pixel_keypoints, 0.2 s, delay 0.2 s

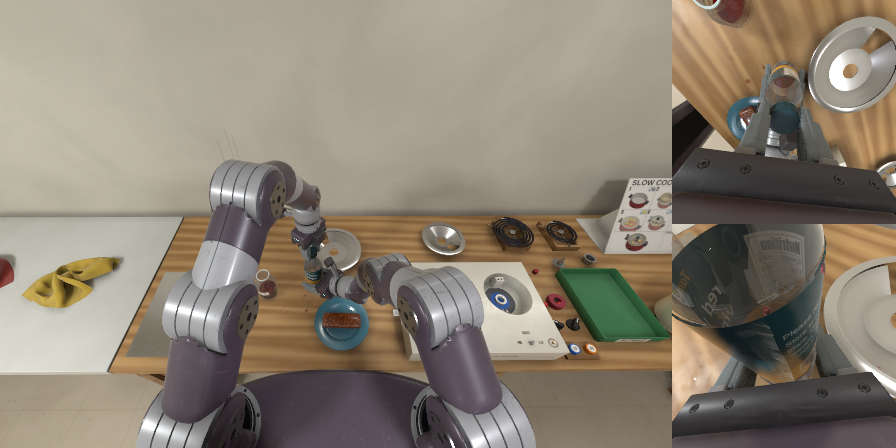R -84 195 961, -69 -1 72, 58 -61 54, 62. L -76 84 828, 0 67 75, 61 -59 53, 33. Base. Head 0 49. Camera 894, 0 -66 -75

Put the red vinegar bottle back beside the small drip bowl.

R499588500469591504482569497 L471501500481528505468550495
